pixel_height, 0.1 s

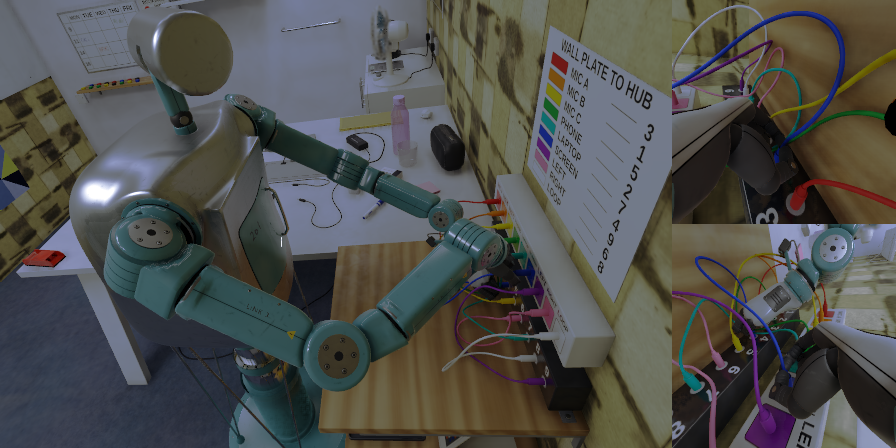R 274 609 555, 63 76 -14, 7 12 99, 0, tips 19 38 104, 20 53 106, 7 44 64. L 281 754 655, 64 77 4, 9 -12 99, 0, tips 18 -39 104, 19 -52 106, 7 -45 64. Base. Camera 778, -9 60 79, 99 15 0

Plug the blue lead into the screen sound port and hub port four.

R516274171500500500505t499492503i498510501m500499506 L496286028500500500505t499508503i498489502m500500507 B500500500
